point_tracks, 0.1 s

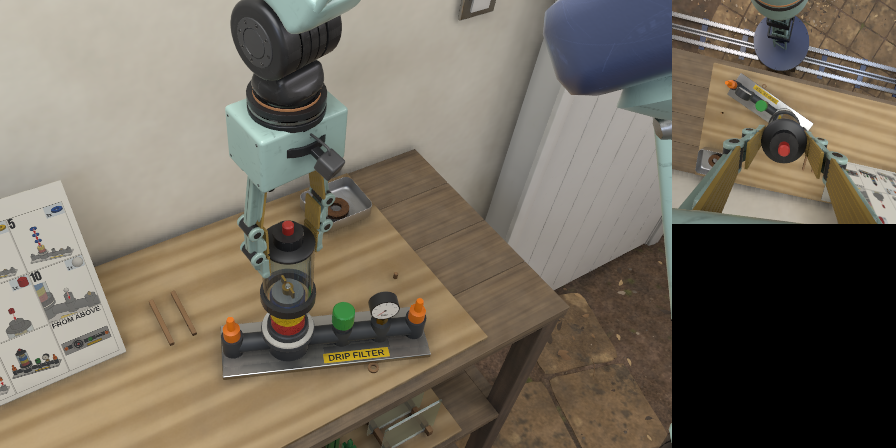R -68 31 916, -5 68 73, -81 40 -43, 73. Base. Camera 1805, 5 -68 -73
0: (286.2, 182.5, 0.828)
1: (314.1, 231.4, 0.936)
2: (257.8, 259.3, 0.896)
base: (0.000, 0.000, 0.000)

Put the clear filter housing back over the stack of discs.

0: (286.6, 200.0, 0.851)
1: (310.8, 246.9, 0.957)
2: (261.4, 271.9, 0.921)
